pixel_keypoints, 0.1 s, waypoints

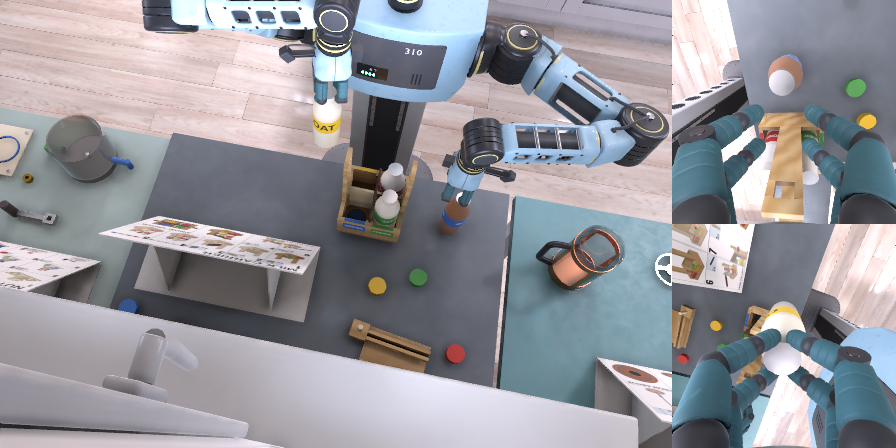R -15 -252 1038, -8 39 92, -12 -92 38, 3, tips 20 -10 128, 19 10 128, -19 10 129, -19 -12 129. L 260 -82 1171, 0 28 96, -29 92 -27, 36, tips 19 26 131, 19 -26 131, -19 -26 131, -19 26 131. Base. Camera 1286, 1 -37 -93

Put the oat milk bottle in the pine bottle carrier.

R542239528533305527531294525t499519488i500468477m500468476r500534476 L644424529627466528634436525i500500500m500500500r500500500 B499501500
